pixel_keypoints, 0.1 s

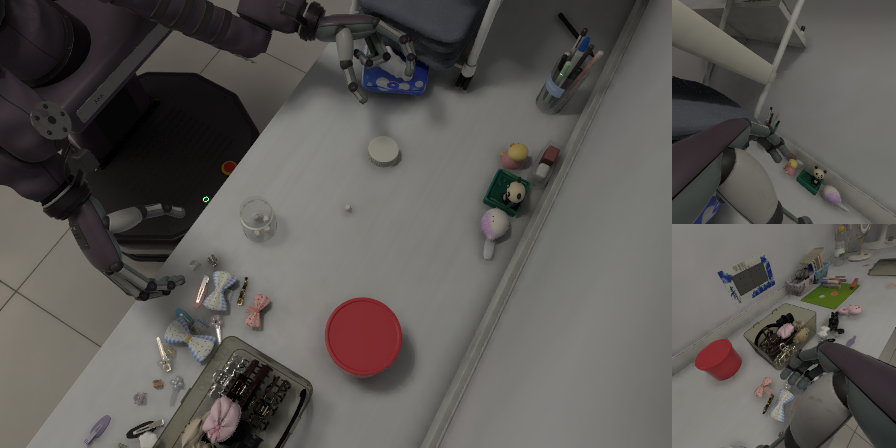R -241 33 798, 69 9 72, 0 99 -13, 86, tips 15 -8 140, 21 92 141, 4 93 141, -12 93 136, -27 96 121. L 84 -245 916, 51 85 12, -86 51 2, 77, tips 15 4 140, 24 -88 141, 6 -87 141, -9 -32 70, -22 -32 62. Camera 913, 2 -38 -93

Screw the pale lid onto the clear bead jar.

R273536518346478518354584519t500500500i500500500m500500500r500500500l500500500 L505224527525333528566285517t500499500i500500500m500500500r500499500l500500501
